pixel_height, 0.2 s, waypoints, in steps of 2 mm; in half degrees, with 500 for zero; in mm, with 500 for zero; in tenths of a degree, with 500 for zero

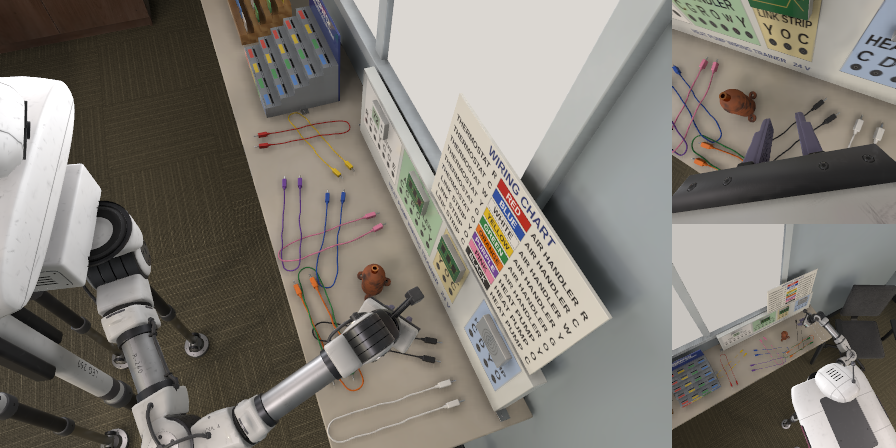R 129 926 347, 34 81 47, 80 1 -59, 32. Base. Camera 1850, 0 85 53, 100 0 0

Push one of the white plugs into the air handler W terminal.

R412330456503518496500 B500500500
